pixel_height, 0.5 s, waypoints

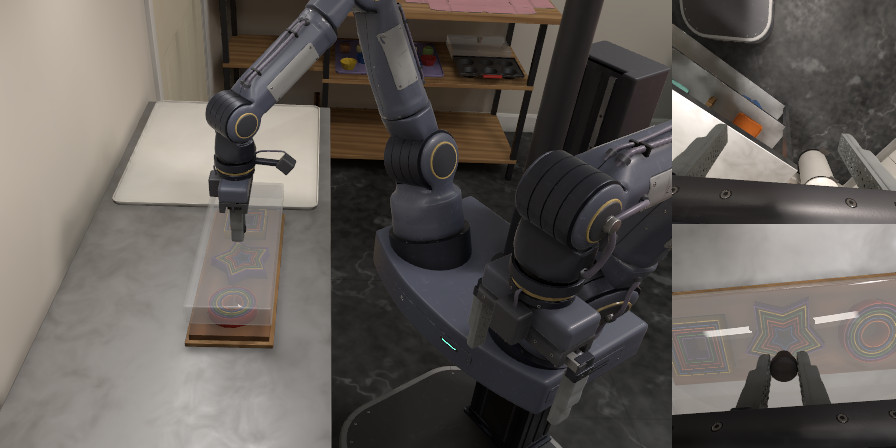R -143 725 951, 0 100 0, 1 0 -100, 25. L 216 542 477, 0 100 0, 54 0 -84, 110. Base. Camera 833, 3 60 80, 100 -4 0

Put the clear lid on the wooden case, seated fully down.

R237229108500500500490 L515371291
